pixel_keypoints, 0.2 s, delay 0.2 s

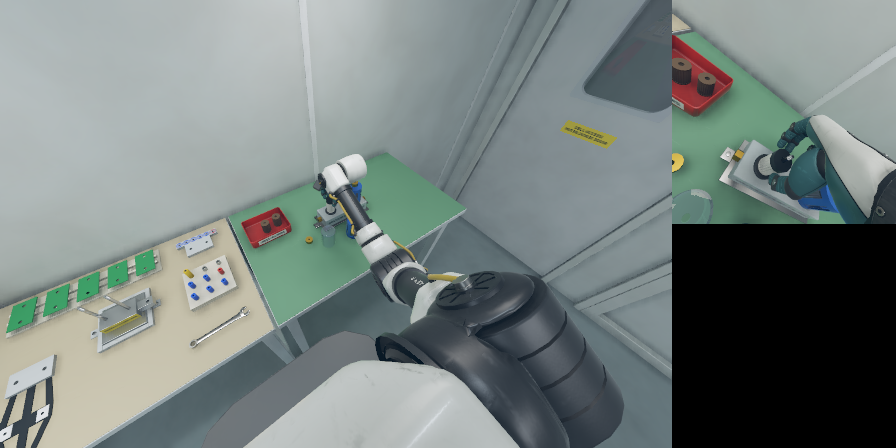R -22 -92 839, 2 64 77, -54 -64 55, 38, tips 15 20 125, 23 73 125, 6 74 125, -10 40 64, -22 39 59. Base. Head -34 50. Camera 701, 0 -64 -77

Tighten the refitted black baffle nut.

R492423500499463515487460485t500506500i500495500m500495500r500500502l501501499 B500500500
